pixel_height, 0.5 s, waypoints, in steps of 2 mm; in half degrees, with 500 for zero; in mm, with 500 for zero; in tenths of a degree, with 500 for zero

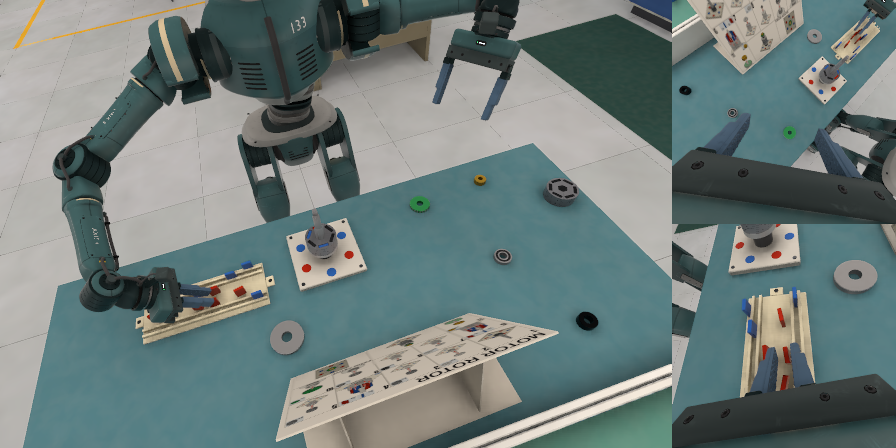R -378 718 368, 58 76 28, 43 0 -90, 19. L 194 433 599, -32 86 -40, -77 0 64, 90. Base. Camera 1591, -9 79 61, 99 11 0

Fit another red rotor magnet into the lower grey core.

R208299429500501500500 L461104579 B500500500
